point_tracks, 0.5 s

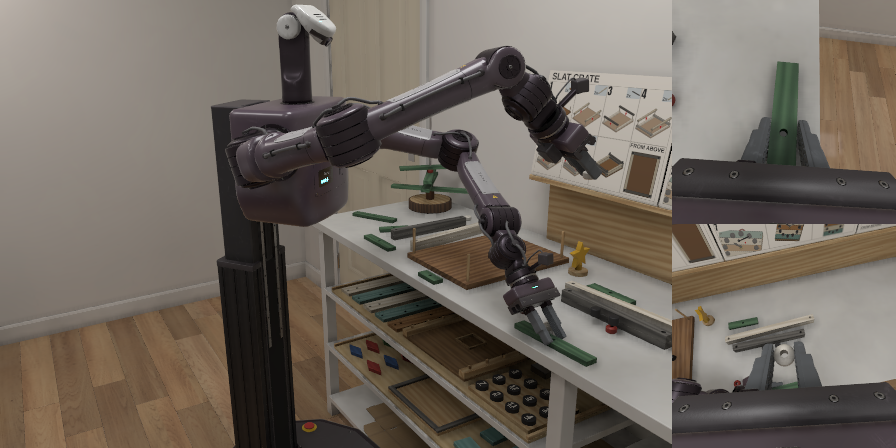R 481 -102 1186, 70 58 42, 32 28 -91, 22. L 462 239 1326, 37 85 -38, -88 18 -45, 30. Base. Camera 668, -4 -95 -30
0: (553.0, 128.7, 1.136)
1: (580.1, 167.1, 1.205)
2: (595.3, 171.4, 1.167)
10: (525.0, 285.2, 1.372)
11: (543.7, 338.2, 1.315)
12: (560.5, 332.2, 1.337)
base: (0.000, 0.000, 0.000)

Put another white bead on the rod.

0: (552.9, 128.6, 1.136)
1: (583.9, 168.2, 1.196)
2: (591.2, 170.2, 1.177)
10: (525.1, 280.9, 1.369)
11: (549.0, 332.1, 1.319)
12: (555.7, 329.7, 1.328)
